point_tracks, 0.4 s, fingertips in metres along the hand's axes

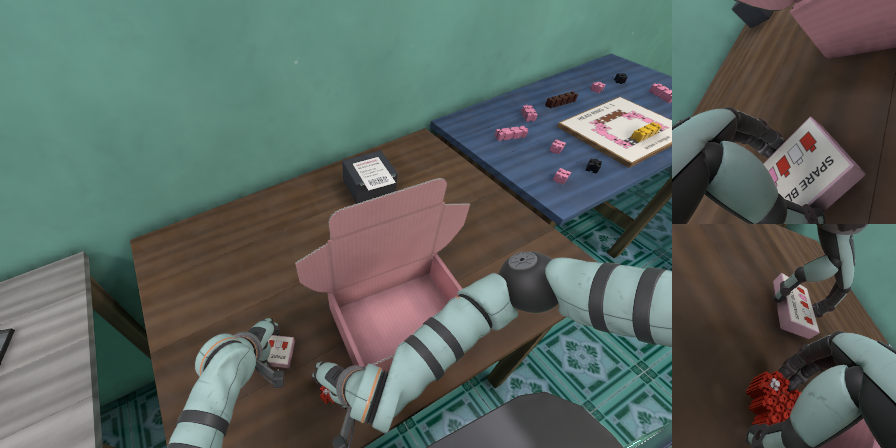R -7 322 690, 6 66 75, -69 -51 51, 43, tips 13 11 104, 18 66 105, 4 67 105. L -139 265 760, 6 66 75, -13 75 -65, 54, tips 13 -5 105, 17 -72 105, 4 -73 105. Base. Camera 768, -5 -66 -75
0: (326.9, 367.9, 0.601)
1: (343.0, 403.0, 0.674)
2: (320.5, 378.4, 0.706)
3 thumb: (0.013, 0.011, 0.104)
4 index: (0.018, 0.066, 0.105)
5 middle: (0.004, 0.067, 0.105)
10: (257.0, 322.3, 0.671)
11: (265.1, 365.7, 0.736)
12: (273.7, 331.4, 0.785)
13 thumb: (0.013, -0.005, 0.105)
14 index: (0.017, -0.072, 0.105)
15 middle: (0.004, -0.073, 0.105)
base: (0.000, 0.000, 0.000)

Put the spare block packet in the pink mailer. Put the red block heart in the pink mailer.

0: (329.6, 333.4, 0.558)
1: (346.9, 369.3, 0.637)
2: (326.9, 356.7, 0.656)
3 thumb: (0.014, 0.026, 0.103)
4 index: (0.018, 0.056, 0.104)
5 middle: (0.004, 0.058, 0.104)
10: (268.6, 312.1, 0.639)
11: (274.4, 354.2, 0.710)
12: (285.3, 326.8, 0.748)
13 thumb: (0.013, -0.019, 0.104)
14 index: (0.018, -0.063, 0.105)
15 middle: (0.004, -0.068, 0.104)
